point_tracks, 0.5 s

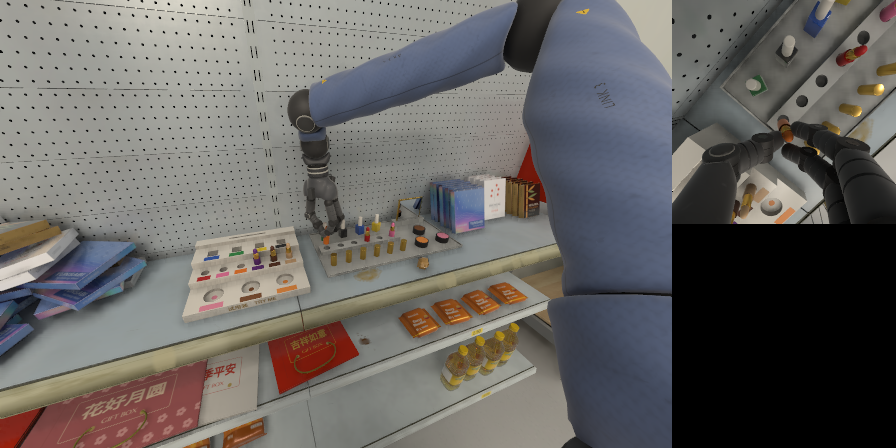R -38 18 720, 7 88 47, 85 19 -48, 1, tips 0 -11 176, 15 17 178, -15 8 175. Base. Head -18 28. Camera 451, 0 -88 -47
0: (319.5, 193.4, 0.664)
1: (320.6, 227.9, 0.725)
2: (326.0, 229.2, 0.715)
3: (0.000, -0.011, 0.176)
4: (0.015, 0.017, 0.178)
5: (-0.015, 0.008, 0.175)
base: (0.000, 0.000, 0.000)
head: (-0.316, 0.487)

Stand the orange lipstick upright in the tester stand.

0: (315.3, 182.0, 0.643)
1: (317.3, 218.6, 0.704)
2: (322.6, 219.7, 0.694)
3: (0.000, -0.003, 0.172)
4: (0.015, 0.004, 0.174)
5: (-0.015, 0.007, 0.175)
